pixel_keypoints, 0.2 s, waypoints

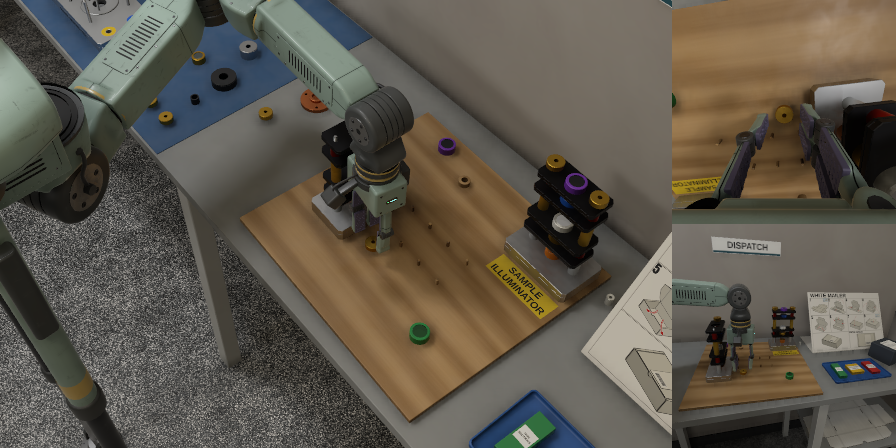R 59 10 1313, 1 60 80, -48 -70 53, 40. Base. Camera 1909, -1 -60 -80

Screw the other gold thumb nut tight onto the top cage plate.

R538442508 B500500500
